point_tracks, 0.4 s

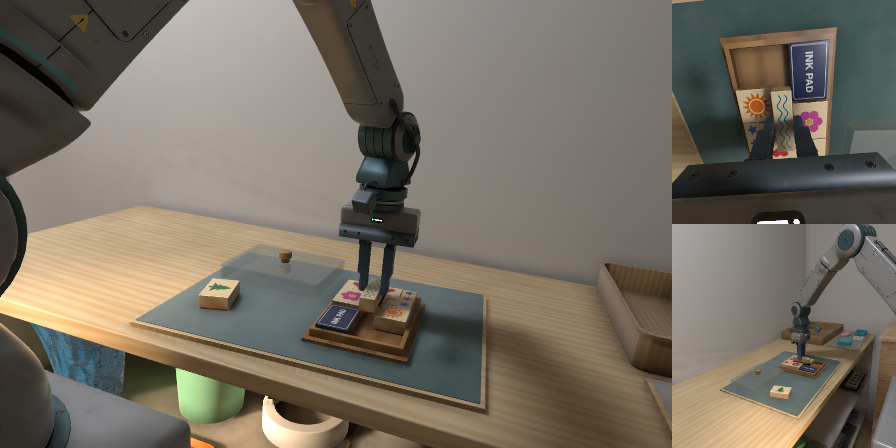R 58 91 711, -7 96 26, -95 -14 27, 22. Base. Camera 341, 7 -96 -26
0: (380.7, 206.4, 0.680)
1: (386.6, 285.2, 0.706)
2: (359.9, 280.3, 0.717)
base: (0.000, 0.000, 0.000)

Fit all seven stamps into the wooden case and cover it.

0: (379.9, 214.5, 0.684)
1: (378.9, 291.2, 0.712)
2: (366.2, 288.8, 0.718)
